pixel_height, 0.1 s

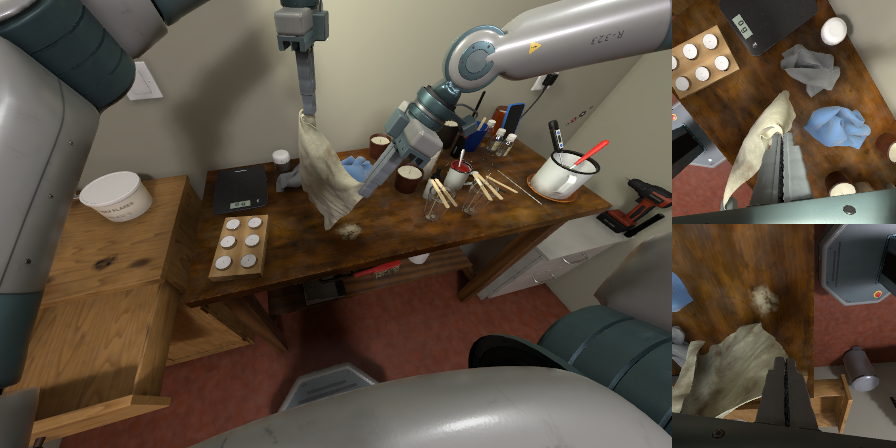R 63 321 360, -49 87 -5, 0 -6 -100, 2. L -59 222 519, 0 100 2, 21 -2 98, 2. Base. Head -14 50. Camera 671, 0 77 64, 100 0 0

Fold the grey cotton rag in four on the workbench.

R369184355503503493498 L307108446499495500498 B500500500 E500500
